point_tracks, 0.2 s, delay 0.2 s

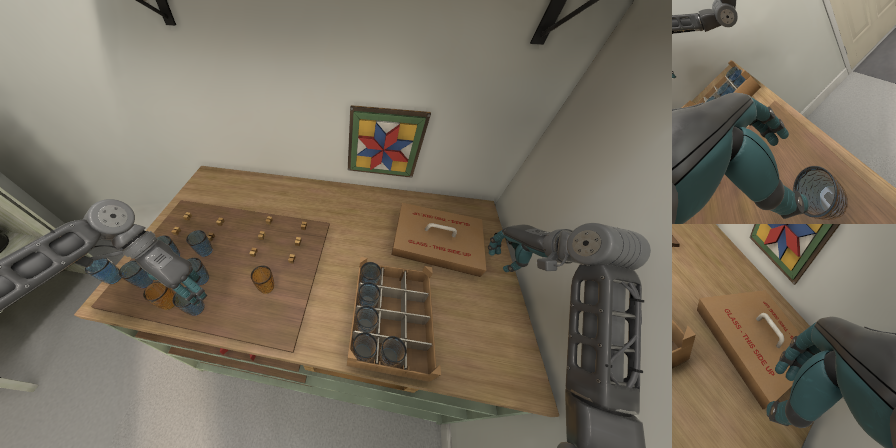R 413 87 632, 0 64 77, -17 -75 63, 34, tips 15 22 124, 23 71 125, 6 71 125, -10 41 67. L -368 164 619, 0 65 76, -89 -34 29, 70, tips 15 -4 124, 24 -90 126, 6 -89 125, -10 -40 66. Base. Camera 1574, 0 -64 -76
0: (528.7, 227.5, 0.540)
1: (507.1, 267.2, 0.615)
2: (494.5, 249.0, 0.649)
3: (0.015, 0.022, 0.124)
4: (0.023, 0.071, 0.125)
5: (0.006, 0.071, 0.125)
6: (-0.010, 0.041, 0.067)
10: (157.6, 264.5, 0.527)
11: (171.1, 282.5, 0.632)
12: (197.7, 298.0, 0.605)
13: (0.015, -0.004, 0.124)
14: (0.024, -0.090, 0.126)
15: (0.006, -0.089, 0.125)
16: (-0.010, -0.040, 0.066)
base: (0.000, 0.000, 0.000)

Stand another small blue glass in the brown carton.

0: (528.9, 227.4, 0.540)
1: (507.4, 267.2, 0.614)
2: (494.7, 248.9, 0.649)
10: (149.2, 263.8, 0.536)
11: (163.2, 281.7, 0.641)
12: (189.4, 296.9, 0.615)
14: (0.023, -0.090, 0.126)
15: (0.006, -0.090, 0.125)
